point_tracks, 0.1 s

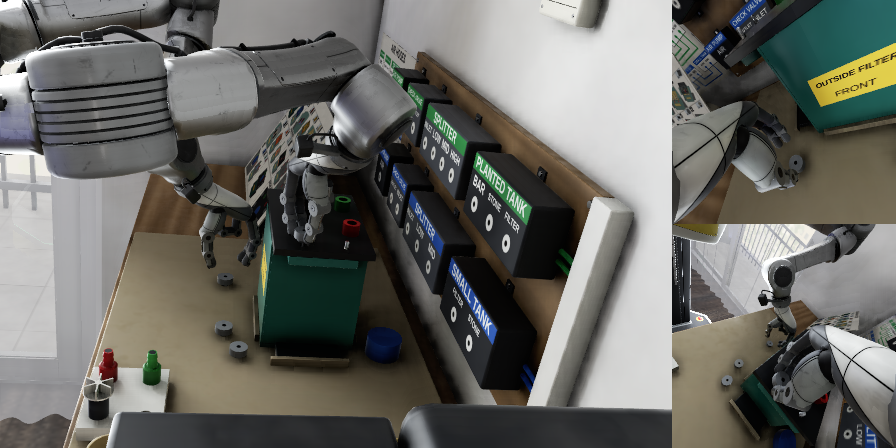R -46 7 939, -14 90 41, -46 -42 78, 19, tips 15 32 134, 26 65 135, 7 68 135, -11 47 60. L -189 61 1179, -13 91 40, -84 12 -53, 44, tips 14 -21 134, 26 -81 135, 7 -81 136, -11 -44 71. Base. Camera 623, 14 -90 -40
0: (313.0, 147.0, 0.890)
1: (308.4, 234.3, 0.924)
2: (296.7, 222.5, 0.954)
3: (0.015, 0.032, 0.134)
4: (0.026, 0.065, 0.135)
5: (0.007, 0.068, 0.135)
6: (-0.011, 0.047, 0.060)
10: (232.0, 194.5, 1.130)
11: (210.4, 260.1, 1.162)
12: (243.9, 254.8, 1.196)
13: (0.014, -0.021, 0.134)
14: (0.026, -0.081, 0.135)
15: (0.007, -0.081, 0.136)
16: (-0.011, -0.044, 0.071)
base: (0.000, 0.000, 0.000)

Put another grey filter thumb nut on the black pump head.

0: (313.1, 147.1, 0.890)
1: (306.2, 232.2, 0.930)
2: (299.0, 224.8, 0.948)
3: (0.014, 0.048, 0.130)
4: (0.025, 0.058, 0.132)
5: (0.006, 0.058, 0.131)
6: (-0.011, 0.046, 0.060)
10: (231.3, 204.0, 1.136)
11: (211.8, 268.3, 1.171)
12: (240.1, 263.6, 1.201)
13: (0.014, -0.026, 0.134)
14: (0.026, -0.078, 0.135)
15: (0.007, -0.077, 0.135)
